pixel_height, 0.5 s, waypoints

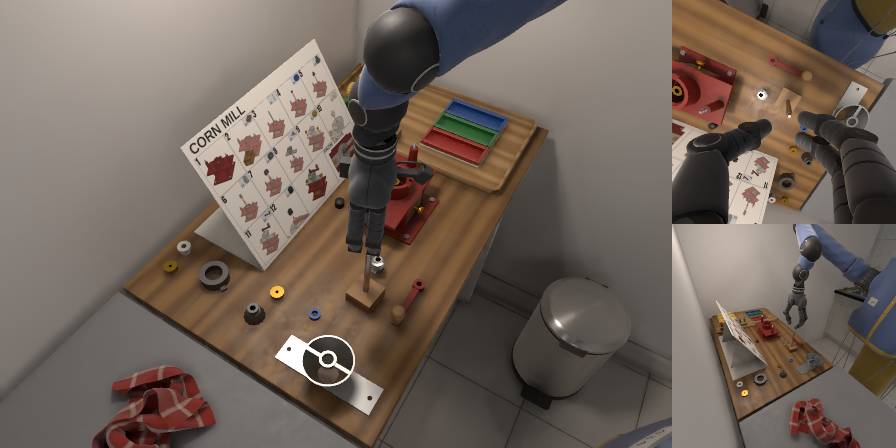R 58 669 542, 1 100 1, -21 1 -98, 32, tips 0 -28 176, 15 27 178, -15 26 178. Base. Camera 873, 0 77 64, 100 0 0

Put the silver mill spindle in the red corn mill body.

R365234193499500500499t500500500i500499501m500500500 B500500501
